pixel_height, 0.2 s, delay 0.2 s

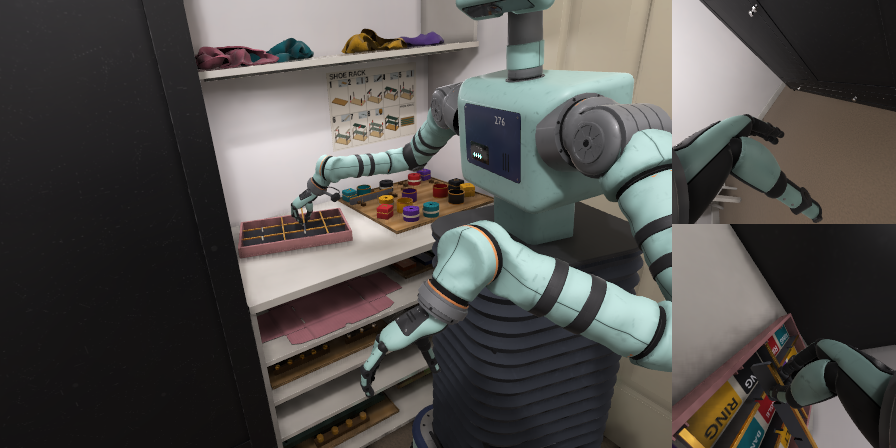R -152 508 1221, -6 95 31, -98 0 -19, 0, tips 12 33 105, 18 45 106, 2 45 106. L 53 428 439, 0 100 0, 97 0 24, 81, tips 13 10 103, 18 -89 104, 3 -90 105. Base. Camera 590, -4 40 92, 100 9 0

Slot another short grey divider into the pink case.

R303222075499498502500t501511496i499493497m501494497 L401375163 B500500500
